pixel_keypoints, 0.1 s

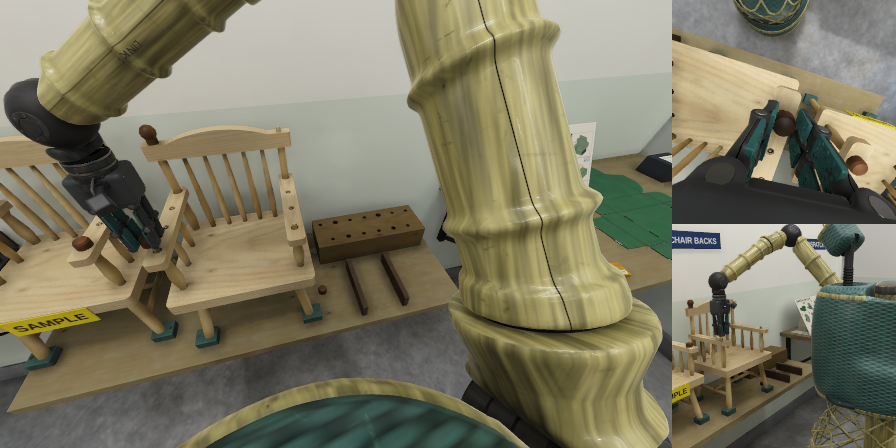R -376 22 502, 0 73 68, -97 17 -18, 26. Base. Head -24 43. Camera 778, 0 -73 -68

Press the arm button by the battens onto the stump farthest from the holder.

R273440505315514499304517508 B500500500 E500500
